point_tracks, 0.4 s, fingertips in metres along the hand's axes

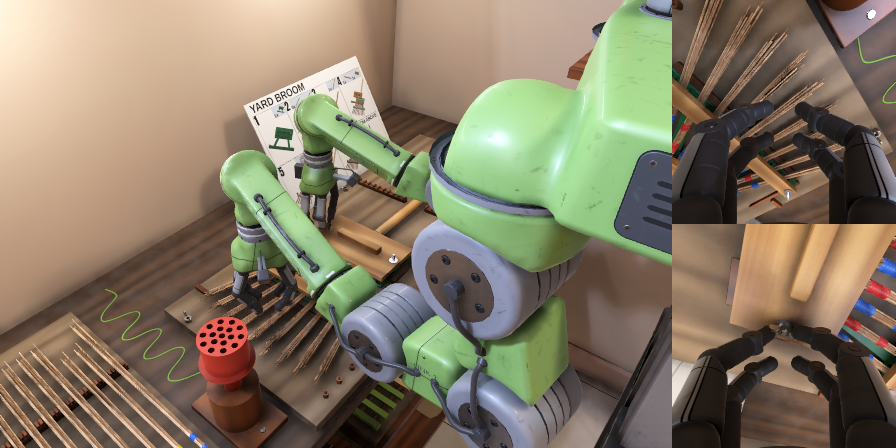R -34 -10 1148, 1 80 60, -33 57 -75, 16, tips 18 -16 147, 18 16 147, -18 15 146, -18 -15 147. L -121 133 909, 4 80 59, -98 13 -12, 20, tips 18 18 146, 18 -18 147, -18 -18 147, -18 17 146. Base. Camera 748, -2 -80 -60
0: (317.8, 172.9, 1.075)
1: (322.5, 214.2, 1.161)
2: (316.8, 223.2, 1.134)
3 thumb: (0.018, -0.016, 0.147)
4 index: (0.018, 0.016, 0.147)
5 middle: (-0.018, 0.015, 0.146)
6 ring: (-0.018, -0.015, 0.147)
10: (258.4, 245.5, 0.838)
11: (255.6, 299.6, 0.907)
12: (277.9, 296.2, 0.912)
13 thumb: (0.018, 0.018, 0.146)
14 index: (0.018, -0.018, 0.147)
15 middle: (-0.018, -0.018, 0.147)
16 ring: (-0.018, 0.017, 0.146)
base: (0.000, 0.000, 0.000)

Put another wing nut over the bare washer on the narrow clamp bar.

0: (317.8, 173.0, 1.076)
1: (321.3, 216.2, 1.156)
2: (318.0, 221.4, 1.140)
3 thumb: (0.019, -0.013, 0.147)
4 index: (0.018, 0.013, 0.146)
10: (193.7, 241.4, 0.850)
11: (195.4, 297.4, 0.914)
12: (216.3, 289.2, 0.930)
